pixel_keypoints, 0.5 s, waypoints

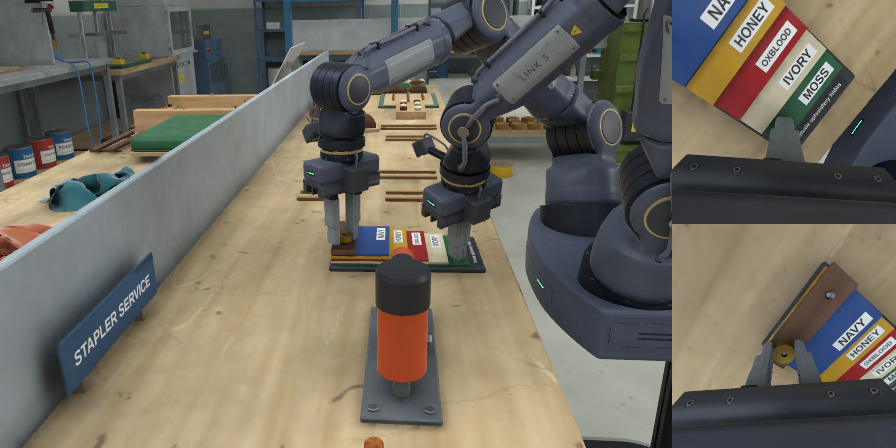R 11 15 955, 2 94 34, 80 -22 56, 25. L 187 40 947, 4 82 57, 87 -31 39, 0. Base. Camera 388, -2 -94 -34

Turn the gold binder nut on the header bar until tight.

R507401499493509526523519471 L624444503626538504612547502 B500500500
